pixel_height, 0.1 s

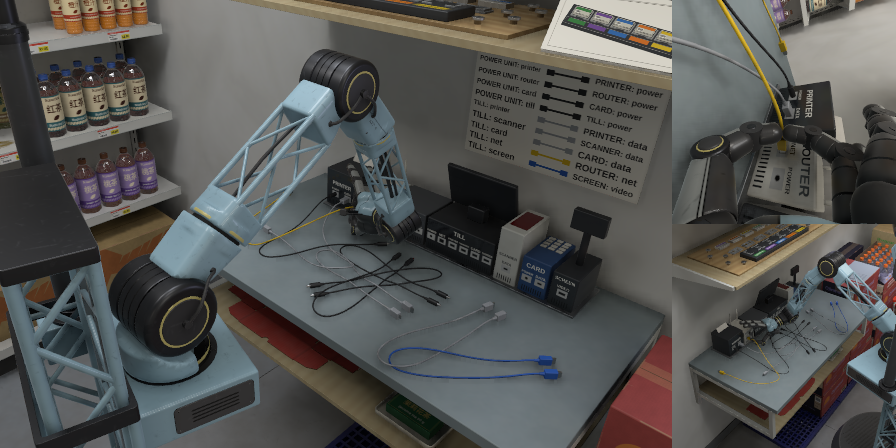R 70 790 1513, -37 30 88, 14 -92 37, 0, tips 0 -14 158, 30 108 169, 0 8 160, -30 109 169. Base. Camera 851, 1 49 87, 100 -2 0

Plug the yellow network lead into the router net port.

R355205060500504498500t500508496i500499501m500489494r500500500 B500500500
